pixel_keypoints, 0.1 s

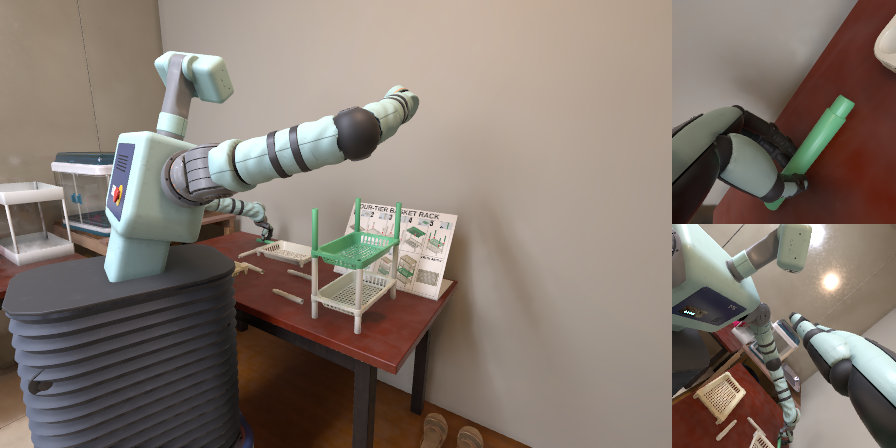R -5 -206 881, -47 80 38, -80 -56 20, 25, tips 47 87 62, 22 120 82, 4 129 86. L -359 83 1663, -24 91 34, -45 21 -87, 15, tips 13 -22 105, 20 -50 106, 5 -50 106. Base. Camera 1109, 2 -97 -24

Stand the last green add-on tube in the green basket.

R519323500505392499489378501t500499500i500500500m500501499 L433488498428520502430518494t502485496i499504498m500508497
